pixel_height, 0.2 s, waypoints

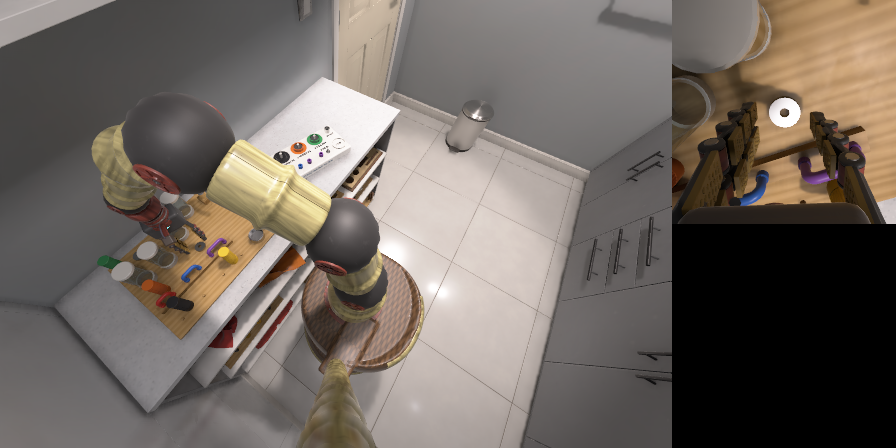R -483 736 304, 0 100 1, 79 0 61, 52. Base. Camera 799, 0 89 45, 100 0 0

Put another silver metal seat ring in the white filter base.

R192240063500500500500 B500501500
